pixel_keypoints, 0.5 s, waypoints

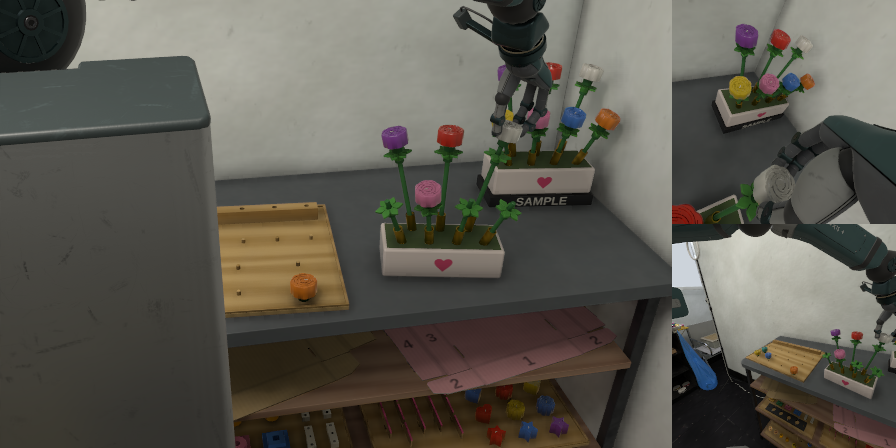R 273 -153 1092, -23 83 51, 81 -12 57, 33, tips 15 22 124, 24 70 125, 7 70 125. Base. Camera 669, 2 -86 -51

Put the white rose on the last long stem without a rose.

R694258507658365511674364503t502516496i499492498m500493498 B500500500
